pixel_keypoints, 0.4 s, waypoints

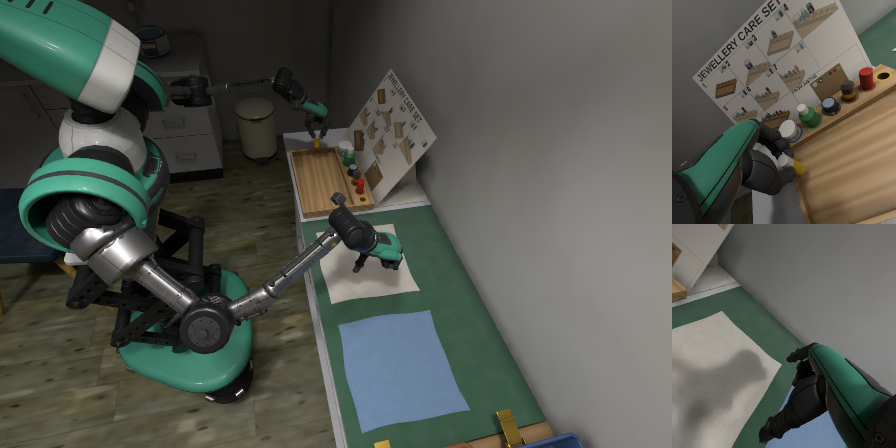R 107 97 884, -4 65 75, 94 -22 24, 72, tips 15 -12 123, 15 105 124, 6 44 75, -10 40 66, -22 39 60. L -65 -313 1234, -4 65 75, -96 18 -21, 11, tips 16 -34 124, 24 -59 125, 6 -59 125, -10 -42 56, -22 -42 51. Base. Camera 863, 5 -65 -76

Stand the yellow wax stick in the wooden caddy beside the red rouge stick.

R548511500525562501557551499t500500500i500500501m500500500r500500500l500500500 L499333444494382449500381447t501481493i498510497m500509496r500498500l500500500 B500500500
